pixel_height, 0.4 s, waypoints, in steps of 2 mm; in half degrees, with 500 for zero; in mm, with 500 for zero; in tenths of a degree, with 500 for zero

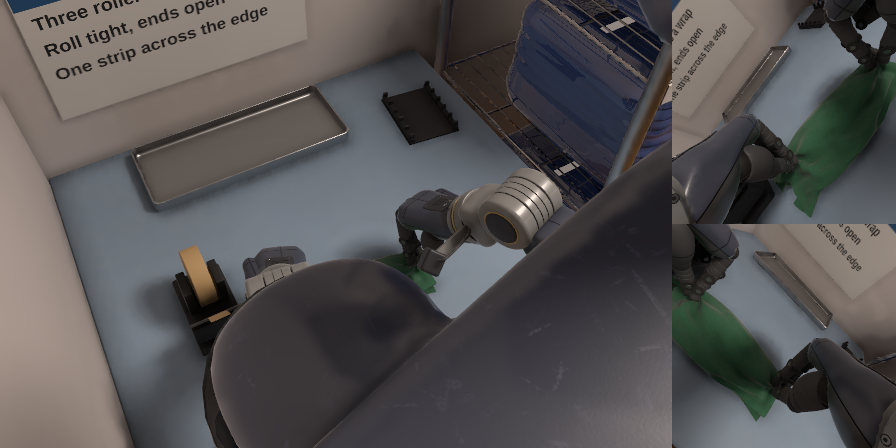R 88 758 545, -3 100 4, -64 -5 76, 0, tips 15 40 125, 22 50 126, 7 48 126, -10 43 56, -22 42 51. L -86 758 469, -9 100 3, 13 5 -99, 0, tips 15 -42 126, 25 -45 124, 6 -50 127, -10 -43 56, -22 -42 51. Base. Camera 1643, -3 78 62, 100 3 0

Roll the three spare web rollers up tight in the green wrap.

R416252445497498497500t503527488i497485493m498487492r499500500l500500500 L288301446497502500500t503468487i494510496m499515491r500500500l500500501 B500500500
